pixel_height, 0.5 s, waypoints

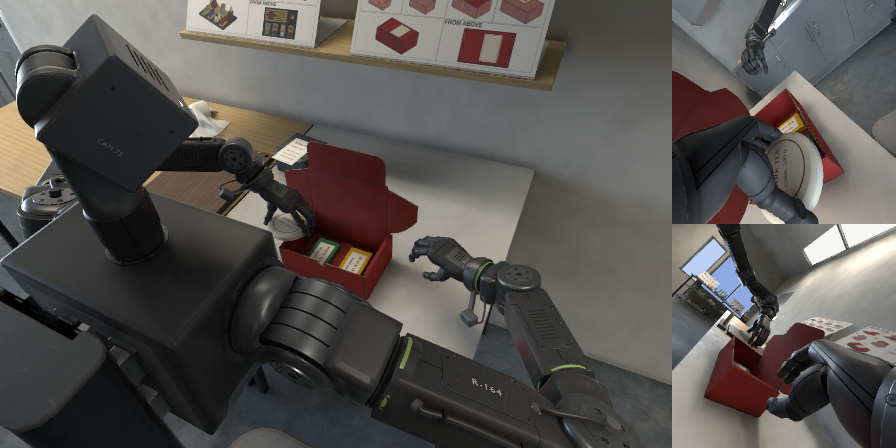R 113 682 589, -43 77 47, -52 -64 57, 27, tips 13 19 105, 17 59 106, 3 59 105, -10 60 102, -23 62 92. L -163 710 749, 2 100 -1, -93 3 36, 81, tips 13 18 99, 18 -88 105, 3 -89 105, -10 -86 103, -23 -85 87. Base. Camera 817, -5 69 73, 100 8 0

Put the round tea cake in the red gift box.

R420265135500500500500t500500500m500500500 L335240083500512499498t499489504i499512502m500503501r501503501l500499500 B500500500
